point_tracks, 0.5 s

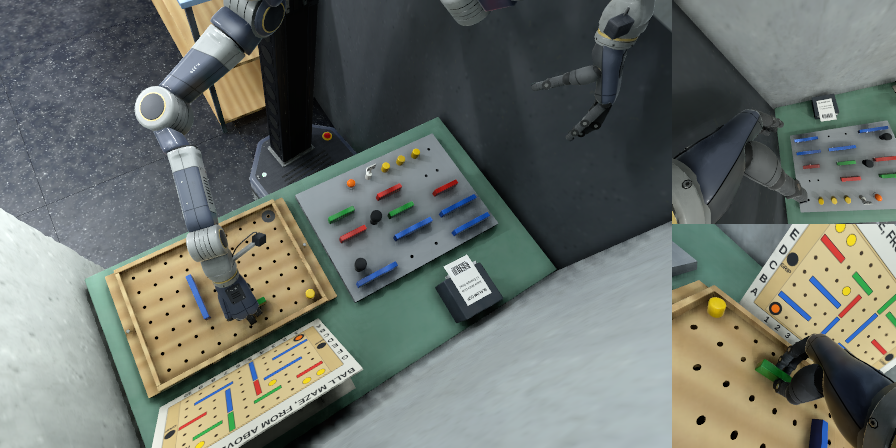R -215 207 972, -9 39 92, 51 81 -30, 9, tips 15 35 124, 24 59 125, 6 58 125, -10 43 56, -22 41 51. L 422 -218 746, -49 28 83, -64 -76 -12, 96, tips 15 12 123, 21 -106 124, 4 -106 125, -13 -107 122, -28 -104 102. Base. Camera 1035, 8 -38 -92
0: (242.6, 295.1, 0.862)
1: (246.4, 300.8, 0.976)
2: (251.6, 310.9, 0.967)
3: (0.015, 0.035, 0.124)
4: (0.024, 0.059, 0.125)
5: (0.006, 0.058, 0.125)
6: (-0.010, 0.043, 0.056)
7: (-0.022, 0.041, 0.051)
10: (624.2, 71.7, 0.647)
11: (537.6, 85.2, 0.739)
12: (572.3, 133.1, 0.753)
13: (0.015, 0.012, 0.123)
14: (0.021, -0.106, 0.124)
15: (0.004, -0.106, 0.125)
16: (-0.013, -0.107, 0.122)
17: (-0.028, -0.104, 0.102)
base: (0.000, 0.000, 0.000)

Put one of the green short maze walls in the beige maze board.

0: (242.6, 293.9, 0.855)
1: (245.1, 297.1, 0.972)
2: (252.9, 312.6, 0.959)
3: (0.015, 0.025, 0.125)
4: (0.024, 0.068, 0.125)
5: (0.006, 0.068, 0.125)
6: (-0.010, 0.042, 0.058)
7: (-0.022, 0.040, 0.052)
10: (624.2, 71.8, 0.647)
11: (537.6, 85.2, 0.739)
12: (572.3, 133.1, 0.753)
